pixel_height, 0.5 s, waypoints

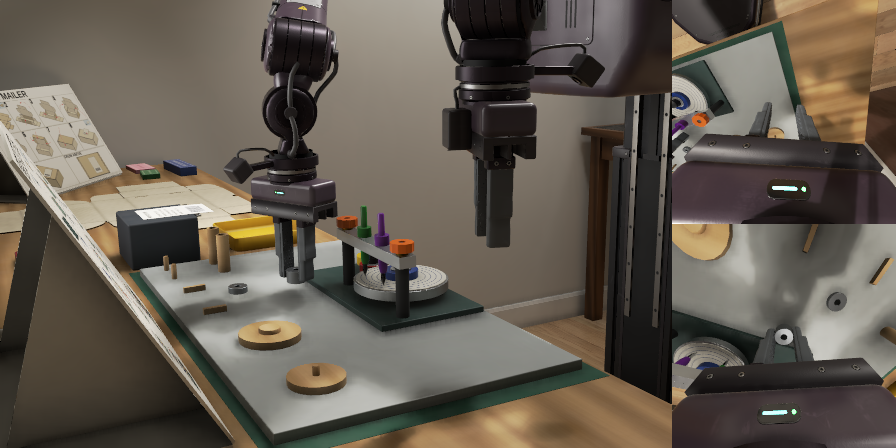R -62 294 1014, 0 100 0, -76 0 64, 24. L 141 179 732, -1 100 0, 6 0 -100, 34. Base. Camera 342, -1 23 97, 100 3 0

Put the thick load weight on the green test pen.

R335196147500500500489 L492227163 B500500500
